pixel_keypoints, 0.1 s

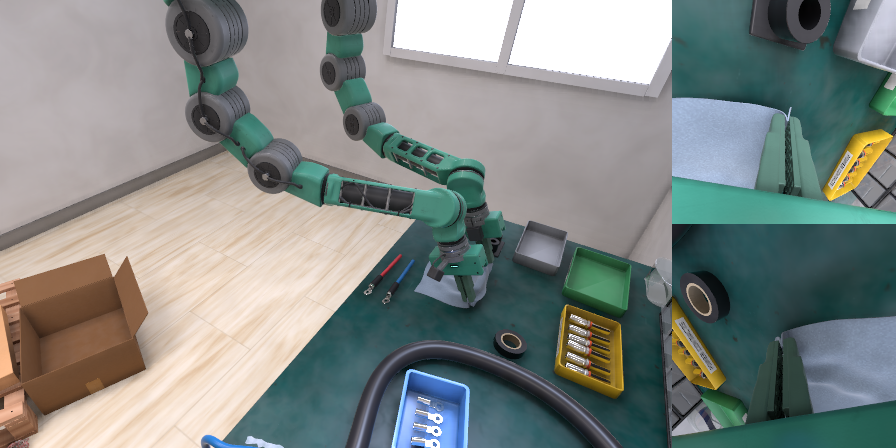R 312 180 890, 36 88 31, -76 8 65, 3. L 401 103 1004, 36 88 31, 76 -8 -64, 3. Base. Camera 1439, 3 -82 -57

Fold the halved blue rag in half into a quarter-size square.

R626557497637623509625620512 L646505498655565508644563511
